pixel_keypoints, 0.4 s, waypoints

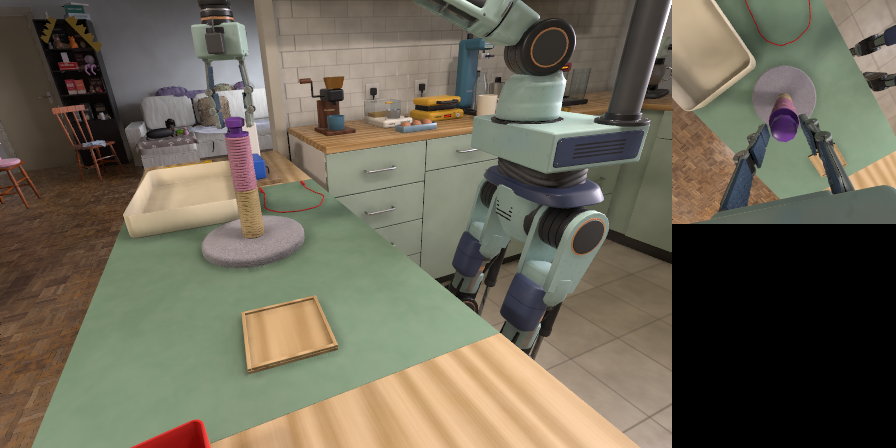R -228 -238 784, 5 91 42, 100 -5 -2, 54. Base. Camera 409, -5 -91 -41

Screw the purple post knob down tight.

R388251499381342487414338511 B500500500
